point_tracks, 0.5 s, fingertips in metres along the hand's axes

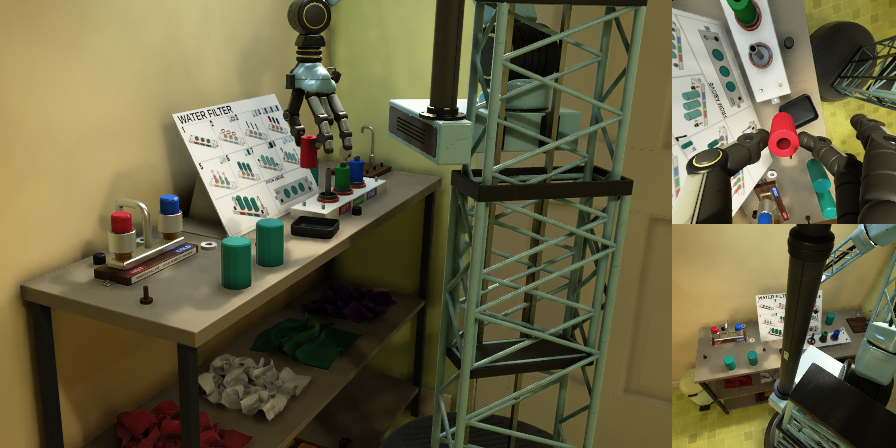R -63 -200 1729, -1 96 27, 71 20 -68, 33, tips 0 -30 175, 30 95 176, 0 26 178, -30 95 176. Camera 1400, 3 -95 -30
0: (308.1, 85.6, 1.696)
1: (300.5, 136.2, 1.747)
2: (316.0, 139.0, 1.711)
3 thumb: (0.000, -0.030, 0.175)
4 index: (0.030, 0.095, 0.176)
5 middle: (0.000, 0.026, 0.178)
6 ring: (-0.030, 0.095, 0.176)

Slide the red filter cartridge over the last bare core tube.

0: (325.5, 84.8, 1.802)
1: (320.0, 132.7, 1.849)
2: (330.8, 134.6, 1.823)
3 thumb: (0.000, -0.018, 0.172)
5 middle: (0.000, 0.008, 0.173)
